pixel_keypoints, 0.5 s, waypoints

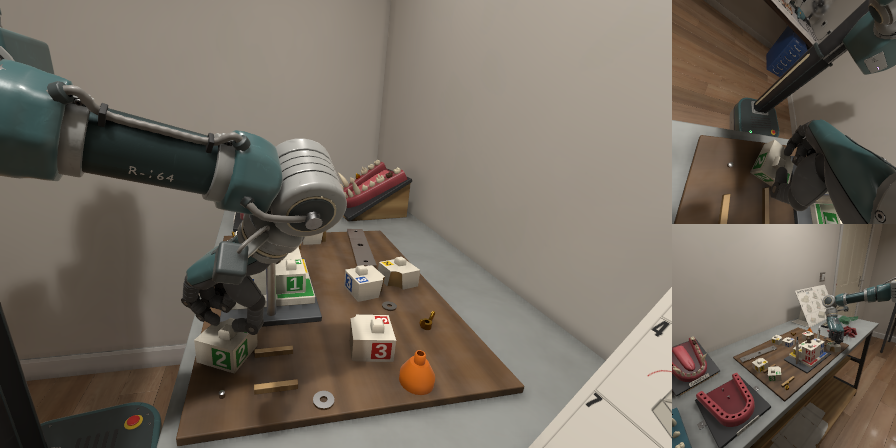R -135 131 432, 0 89 46, -95 -14 28, 9, tips 18 30 106, 18 64 108, 6 44 74, -10 40 66, -21 39 59. Camera 1151, 5 -94 -34

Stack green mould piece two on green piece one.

R378544511402667511386660508t500502500i501494499m499500500l499500500
